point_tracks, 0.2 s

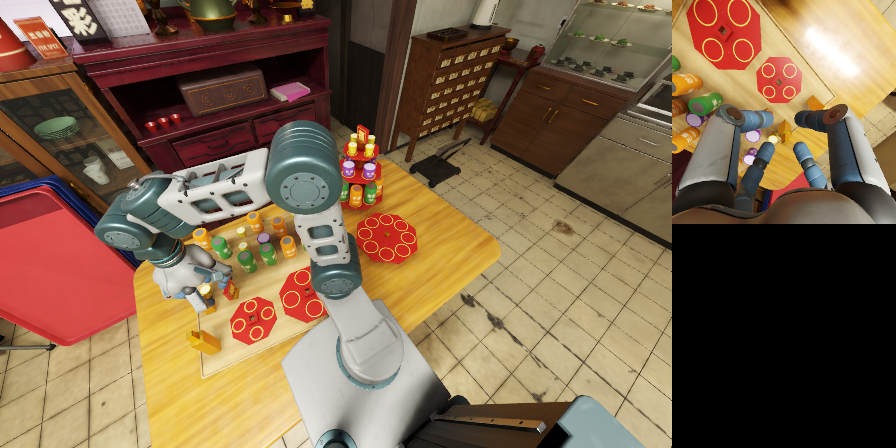R -316 160 563, 0 63 78, -90 33 -26, 45, tips 0 -32 158, 32 0 157, 0 32 158, -32 0 158. Base. Camera 1545, 0 -63 -78
0: (180.7, 264.5, 0.469)
1: (220.2, 282.9, 0.571)
2: (192.4, 293.7, 0.554)
3: (0.000, -0.032, 0.158)
4: (0.032, 0.000, 0.157)
5: (0.000, 0.032, 0.158)
6: (-0.032, 0.000, 0.158)
base: (0.000, 0.000, 0.000)

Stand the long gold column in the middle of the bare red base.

0: (162.4, 287.9, 0.459)
1: (205.8, 302.5, 0.561)
2: (176.7, 314.2, 0.543)
4: (0.032, 0.000, 0.158)
